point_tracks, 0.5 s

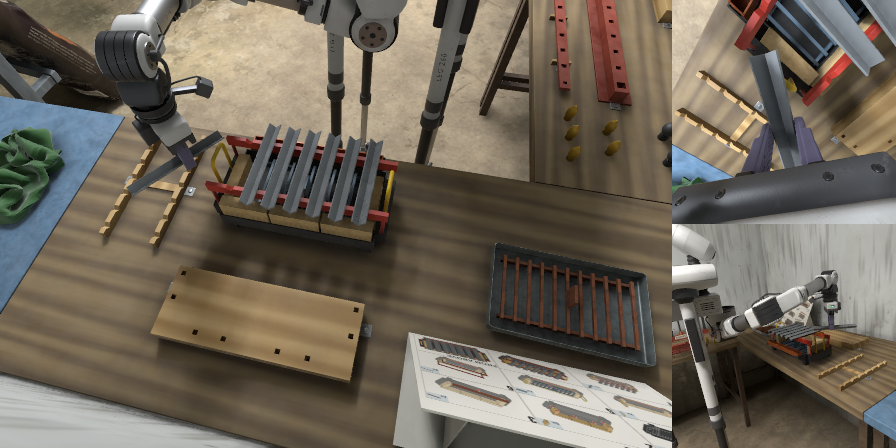R -289 -128 749, 2 48 88, 65 66 -38, 27. Base. Camera 770, -3 -48 -88
0: (156.9, 109.4, 0.644)
1: (177.0, 148.4, 0.758)
2: (189.6, 163.2, 0.740)
base: (0.000, 0.000, 0.000)

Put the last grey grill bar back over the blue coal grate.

0: (216.4, 95.1, 0.675)
1: (225.1, 139.2, 0.783)
2: (242.9, 143.2, 0.777)
